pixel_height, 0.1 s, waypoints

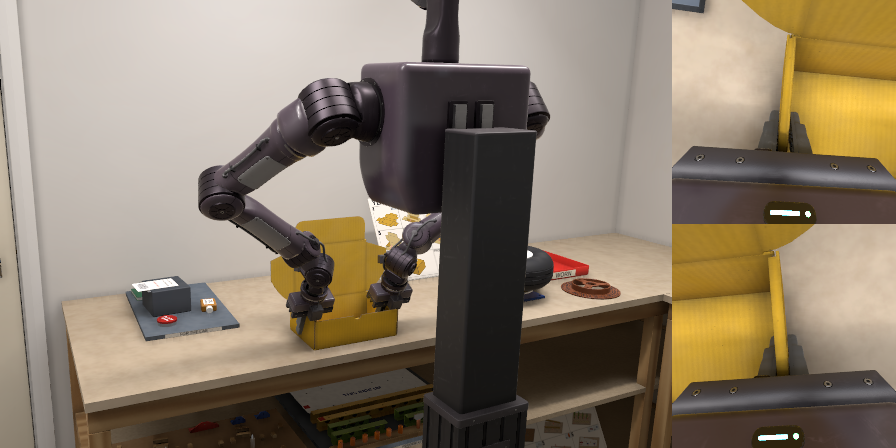R 132 643 1703, -20 89 40, 90 0 44, 9. L -77 634 1601, -21 88 42, 90 0 45, 12. Base. Camera 664, 0 22 98, 100 -1 0

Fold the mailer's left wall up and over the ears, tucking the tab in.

R380318020503501501497 L303327030500500501494 B500500500
